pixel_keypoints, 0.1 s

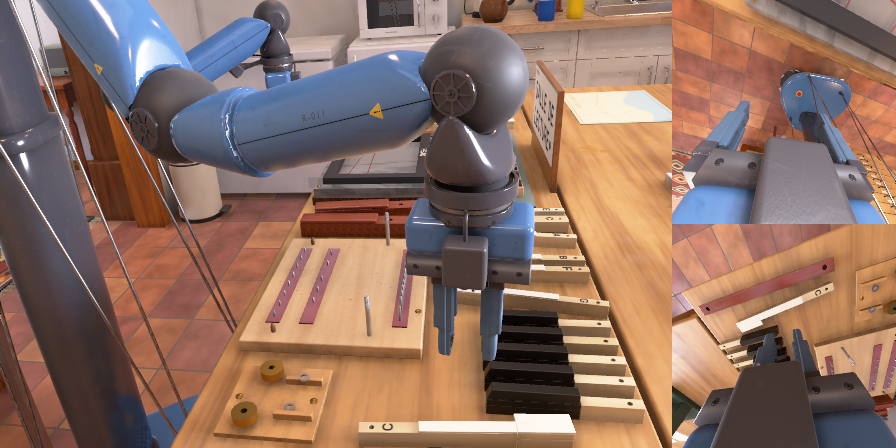R 116 99 497, 9 90 43, -95 -6 31, 26. L -111 -214 1245, 9 90 43, 0 43 -90, 94. Base. Camera 1294, -9 -90 -43

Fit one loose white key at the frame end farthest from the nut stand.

R646504478667706463619677494 L442271500 B500500500
